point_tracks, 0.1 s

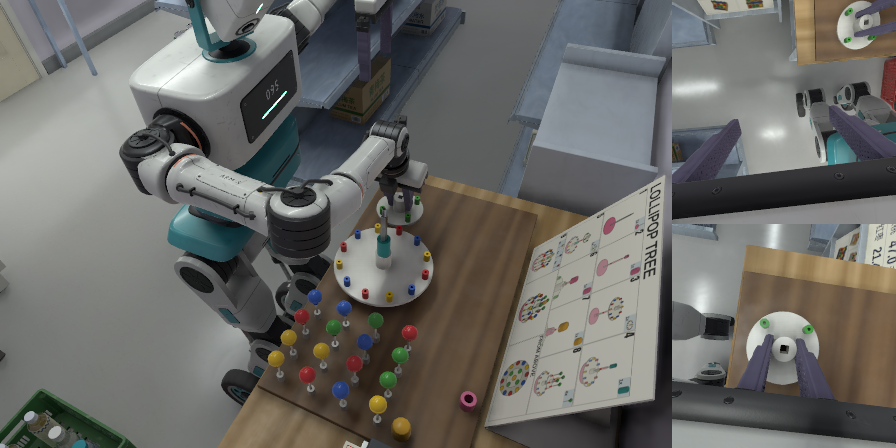R 150 -52 1115, 21 41 89, 89 29 -34, 31. L 93 -384 1128, 6 68 73, -40 69 -61, 128. Base. Camera 823, -6 -68 -73
0: (394.4, 175.1, 1.009)
1: (389.2, 197.7, 1.124)
2: (409.8, 203.8, 1.106)
10: (374.7, 8.6, 1.041)
11: (363.4, 75.6, 1.083)
12: (385.1, 45.5, 1.174)
base: (0.000, 0.000, 0.000)

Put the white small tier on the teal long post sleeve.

0: (394.7, 171.4, 1.000)
1: (391.1, 195.1, 1.114)
2: (408.5, 200.2, 1.099)
